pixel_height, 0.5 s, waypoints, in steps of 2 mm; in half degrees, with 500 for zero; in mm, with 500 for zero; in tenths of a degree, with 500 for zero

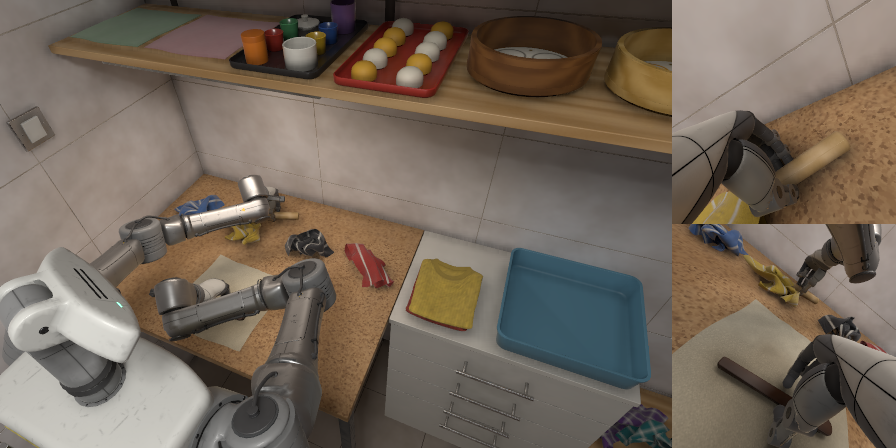R -400 993 695, 0 100 0, 46 0 89, 14, tips 16 30 122, 18 72 124, 7 47 80, -11 44 71. L -275 988 1087, 0 100 0, -8 0 -100, 21, tips 15 -30 134, 25 -68 135, 8 -68 135, -11 -47 60. Base. Camera 1806, -4 69 72, 100 5 0

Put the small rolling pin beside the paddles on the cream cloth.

R215302418500500500499t500500500i500499500m500500500r500500500 L276212412500500500485t502478493i498512496m499512495r500500500 B500500500
